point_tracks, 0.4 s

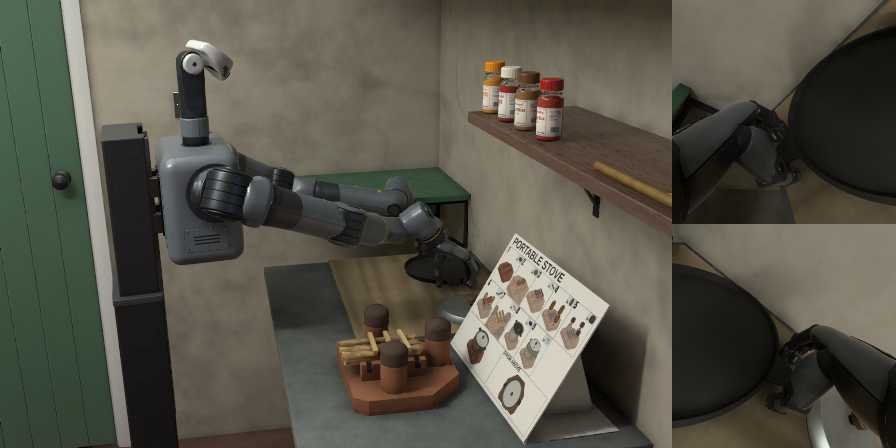R 322 157 2158, 3 95 30, 99 -7 12, 59, tips 17 9 123, 27 84 125, 6 85 124, -16 85 121. L 288 81 2395, 2 91 41, -99 7 -12, 51, tips 16 -13 124, 27 -81 125, 6 -81 125, -13 -40 66. Base. Camera 845, -3 -95 -31
0: (453.6, 238.8, 2.122)
1: (438.7, 281.5, 2.153)
2: (466.7, 279.4, 2.163)
3: (0.017, 0.009, 0.123)
4: (0.027, 0.084, 0.125)
5: (0.006, 0.085, 0.124)
6: (-0.016, 0.085, 0.121)
10: (431.1, 213.2, 2.346)
11: (418.4, 250.5, 2.390)
12: (441.3, 248.7, 2.399)
13: (0.016, -0.013, 0.124)
14: (0.027, -0.081, 0.125)
15: (0.006, -0.081, 0.125)
16: (-0.013, -0.040, 0.066)
base: (0.000, 0.000, 0.000)

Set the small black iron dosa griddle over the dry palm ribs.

0: (453.6, 238.1, 2.122)
1: (440.5, 280.6, 2.154)
2: (464.7, 278.8, 2.162)
3: (0.017, 0.015, 0.123)
4: (0.027, 0.079, 0.125)
5: (0.006, 0.080, 0.124)
6: (-0.016, 0.080, 0.121)
10: (431.4, 213.3, 2.346)
11: (420.5, 250.4, 2.391)
12: (439.6, 248.9, 2.399)
13: (0.016, -0.020, 0.124)
14: (0.027, -0.076, 0.125)
15: (0.006, -0.076, 0.125)
